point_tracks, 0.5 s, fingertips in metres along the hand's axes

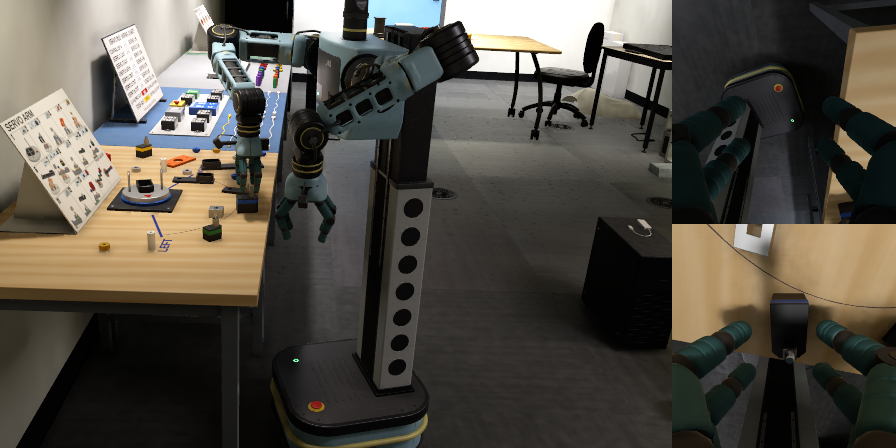R -234 -107 1832, -6 93 37, -26 -37 89, 45, tips 19 -31 131, 19 31 131, -19 31 131, -19 -31 131. L -63 12 1408, -5 85 53, -100 -7 3, 54, tips 19 35 131, 19 -35 131, -19 -35 131, -19 35 131. Base. Camera 674, 6 -93 -37
0: (247.4, 138.8, 1.787)
1: (248.8, 186.7, 1.803)
2: (245.2, 178.9, 1.861)
3 thumb: (0.019, -0.031, 0.131)
4 index: (0.019, 0.031, 0.131)
5 middle: (-0.019, 0.031, 0.131)
6 ring: (-0.019, -0.031, 0.131)
10: (305.9, 177.2, 1.345)
11: (286.3, 227.6, 1.409)
12: (322.5, 230.3, 1.407)
13 thumb: (0.019, 0.035, 0.131)
14 index: (0.019, -0.035, 0.131)
15 middle: (-0.019, -0.035, 0.131)
16 ring: (-0.019, 0.035, 0.131)
base: (0.000, 0.000, 0.000)

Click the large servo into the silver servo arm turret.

0: (248.0, 151.6, 1.806)
1: (249.4, 199.0, 1.821)
2: (246.0, 190.8, 1.879)
10: (305.9, 177.2, 1.344)
11: (286.3, 227.6, 1.409)
12: (322.5, 230.3, 1.407)
14 index: (0.019, -0.035, 0.132)
15 middle: (-0.019, -0.035, 0.132)
16 ring: (-0.019, 0.035, 0.132)
base: (0.000, 0.000, 0.001)
